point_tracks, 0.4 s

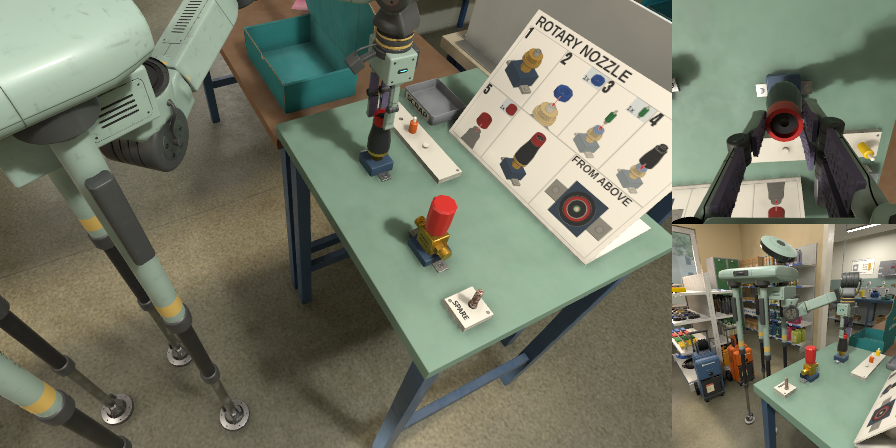R 93 -216 865, -3 61 79, -38 -74 55, 34. Base. Camera 1543, 4 -61 -79
0: (390.4, 56.9, 0.769)
1: (388.5, 121.0, 0.850)
2: (376.4, 104.2, 0.880)
base: (0.000, 0.000, 0.000)

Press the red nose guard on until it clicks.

0: (390.3, 56.9, 0.769)
1: (390.4, 123.6, 0.845)
2: (374.6, 101.8, 0.884)
